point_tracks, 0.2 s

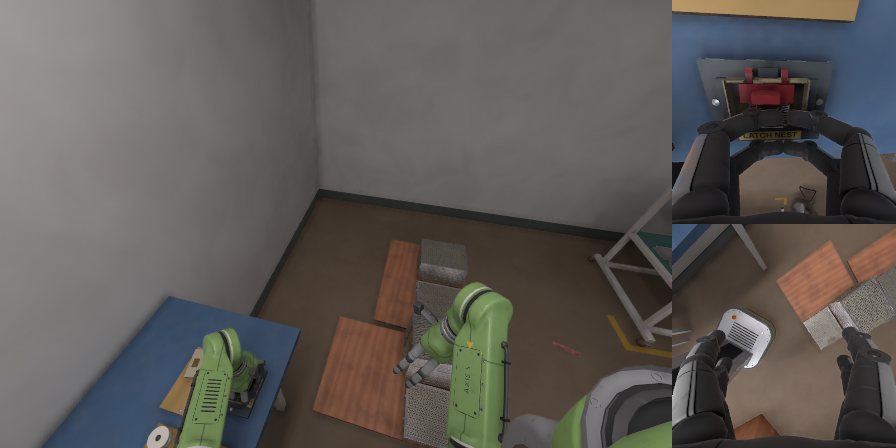R 209 319 667, -20 67 72, 74 -38 55, 126, tips 18 -74 147, 18 74 147, -18 74 147, -18 -74 147. L -242 463 796, 6 71 70, 25 -69 68, 3, tips 18 10 131, 18 -9 131, -18 -6 130, -18 6 130. Base. Camera 1690, 0 -76 -65
0: (445.0, 336.2, 0.581)
1: (402.9, 375.0, 0.627)
2: (437.2, 336.1, 0.708)
3: (0.018, -0.074, 0.147)
4: (0.018, 0.074, 0.147)
5: (-0.018, 0.074, 0.147)
6: (-0.018, -0.074, 0.147)
10: (238.5, 368.5, 0.712)
11: (253.1, 378.6, 0.804)
12: (249.5, 387.1, 0.788)
13: (0.018, 0.010, 0.131)
14: (0.018, -0.009, 0.131)
15: (-0.018, -0.006, 0.130)
16: (-0.018, 0.006, 0.130)
base: (0.000, 0.000, 0.000)

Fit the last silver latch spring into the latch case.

0: (444.9, 336.2, 0.581)
1: (402.8, 375.0, 0.627)
2: (437.1, 336.1, 0.708)
10: (238.6, 368.5, 0.713)
11: (253.5, 377.9, 0.805)
12: (249.3, 388.0, 0.787)
13: (0.018, 0.012, 0.131)
14: (0.018, -0.011, 0.131)
15: (-0.018, -0.007, 0.129)
16: (-0.018, 0.007, 0.130)
